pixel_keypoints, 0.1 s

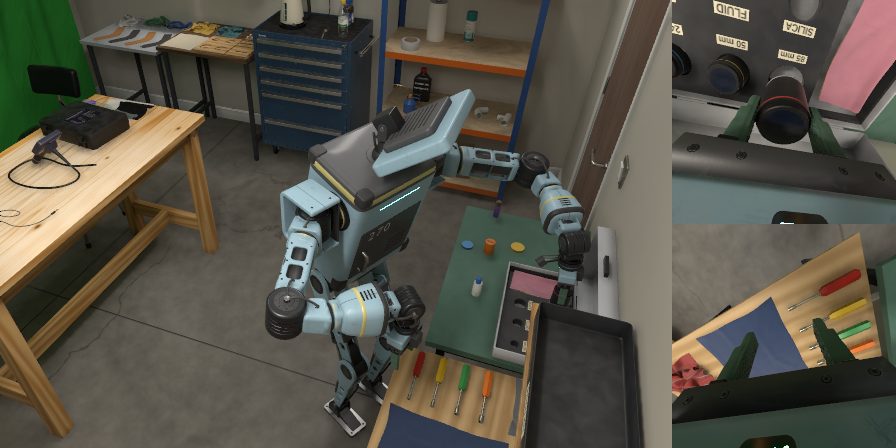R 183 360 1475, 1 78 63, 59 -51 62, 70. L 719 221 1706, 8 79 60, 36 -59 72, 58. Base. Camera 2192, 0 -77 -63

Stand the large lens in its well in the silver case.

R568651500 L729562503723593501721614505 B500500500
